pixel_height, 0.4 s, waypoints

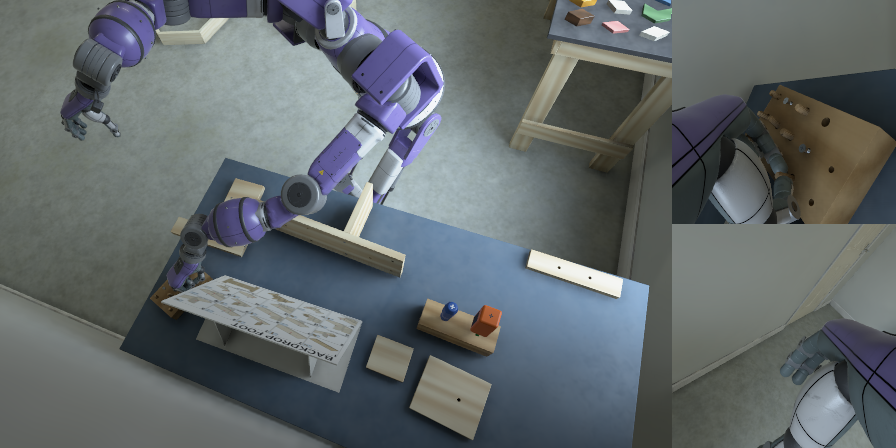R -631 807 622, -3 100 -4, -100 -3 -1, 70, tips 15 5 124, 21 89 125, 4 89 125, -12 90 121. L -491 1156 344, 13 97 -22, 85 0 52, 0, tips 18 -36 105, 19 -54 107, 7 -44 64, -10 -42 57. Base. Camera 1194, -7 91 41, 100 8 0

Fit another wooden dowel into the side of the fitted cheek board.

R097132387t500500500i500500500r500500500 L191283059500500500501t501495498i501505497m500499499r499499499 B500500500
